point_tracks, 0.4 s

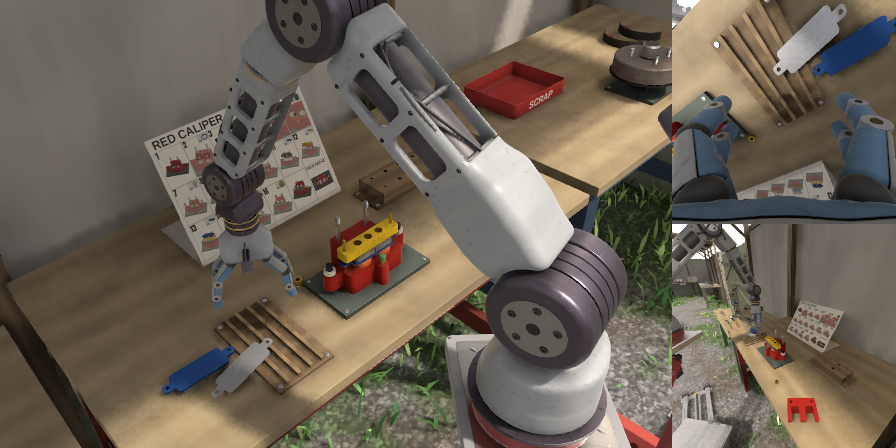R -152 121 1172, 5 79 61, -98 15 -11, 117, tips 18 -67 147, 18 67 147, -18 67 147, -18 -67 147. Base. Camera 1752, -5 -79 -61
0: (244.2, 238.3, 1.099)
1: (289.9, 282.2, 1.180)
2: (216.2, 294.3, 1.165)
3: (0.018, -0.067, 0.147)
4: (0.018, 0.067, 0.147)
5: (-0.018, 0.067, 0.147)
6: (-0.018, -0.067, 0.147)
base: (0.000, 0.000, 0.000)

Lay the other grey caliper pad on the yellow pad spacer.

0: (200.3, 284.3, 1.083)
1: (246.3, 316.6, 1.185)
2: (174.6, 348.9, 1.128)
3: (0.018, -0.069, 0.147)
4: (0.018, 0.069, 0.147)
5: (-0.018, 0.068, 0.147)
6: (-0.018, -0.068, 0.147)
